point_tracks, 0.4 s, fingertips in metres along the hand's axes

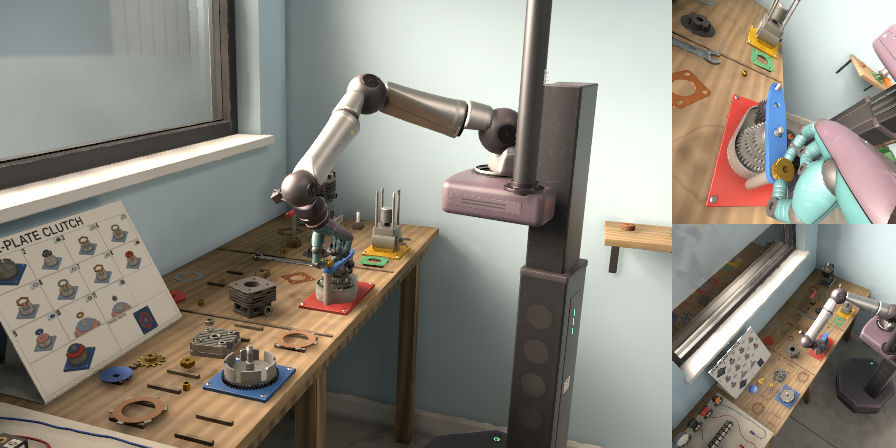R -16 101 1600, -2 96 27, 70 -18 69, 13, tips 18 27 107, 18 64 108, 6 45 63, -10 43 56, -22 42 51. Base. Camera 618, 1 -97 -26
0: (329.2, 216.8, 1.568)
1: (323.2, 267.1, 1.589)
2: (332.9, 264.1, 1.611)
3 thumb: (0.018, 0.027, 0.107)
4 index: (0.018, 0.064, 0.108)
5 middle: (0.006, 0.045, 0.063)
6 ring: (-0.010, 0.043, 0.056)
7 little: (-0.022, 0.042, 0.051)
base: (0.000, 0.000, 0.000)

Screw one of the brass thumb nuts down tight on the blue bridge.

0: (327.1, 217.9, 1.569)
1: (322.7, 266.3, 1.603)
2: (330.8, 267.1, 1.598)
3 thumb: (0.018, 0.038, 0.102)
4 index: (0.019, 0.054, 0.103)
6 ring: (-0.011, 0.042, 0.056)
